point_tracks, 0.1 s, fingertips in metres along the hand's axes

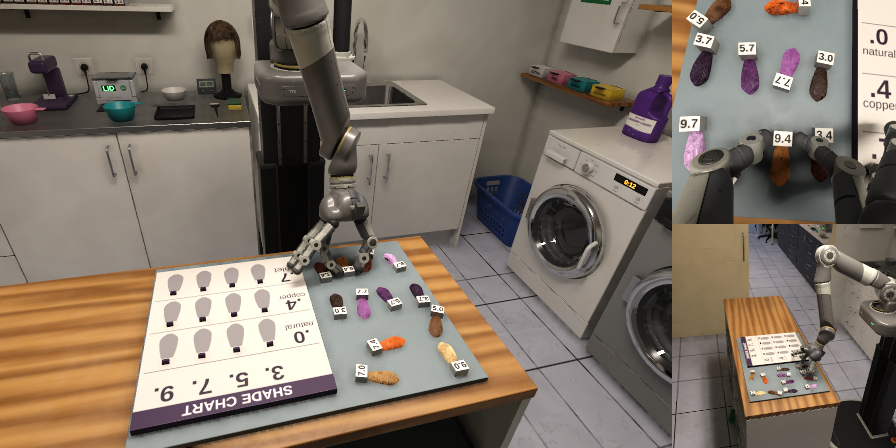R 27 94 944, 6 99 13, -95 10 -29, 27, tips 0 -27 176, 30 124 157, 0 23 178, -30 124 157. Base. Camera 617, 4 -85 -53
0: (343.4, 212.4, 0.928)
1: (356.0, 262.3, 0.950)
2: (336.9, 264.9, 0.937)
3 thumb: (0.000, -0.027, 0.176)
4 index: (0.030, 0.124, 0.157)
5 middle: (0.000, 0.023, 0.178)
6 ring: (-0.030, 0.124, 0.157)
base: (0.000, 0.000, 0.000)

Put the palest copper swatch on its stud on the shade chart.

0: (343.3, 212.3, 0.928)
1: (351.6, 262.9, 0.947)
2: (340.0, 264.3, 0.939)
3 thumb: (0.000, -0.022, 0.176)
4 index: (0.030, 0.125, 0.157)
5 middle: (0.000, 0.018, 0.178)
6 ring: (-0.030, 0.125, 0.157)
